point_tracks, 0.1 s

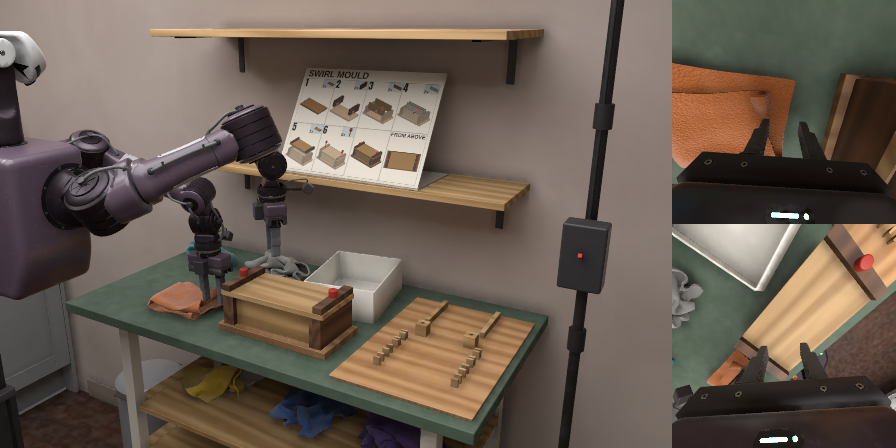R -151 57 1545, 0 95 30, 29 29 -91, 45. L -320 192 1676, 6 96 27, 86 9 -50, 41. Base. Camera 1588, 0 -95 -30
0: (271.1, 198.8, 1.509)
1: (269.8, 242.4, 1.575)
2: (275.2, 251.2, 1.515)
10: (208.1, 252.9, 1.644)
11: (222.0, 298.1, 1.661)
12: (204.3, 294.7, 1.691)
base: (0.000, 0.000, 0.000)

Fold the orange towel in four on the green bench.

0: (271.2, 198.8, 1.509)
1: (269.9, 242.5, 1.575)
2: (275.3, 251.2, 1.515)
10: (208.8, 253.4, 1.643)
11: (222.9, 298.6, 1.660)
12: (205.2, 295.2, 1.690)
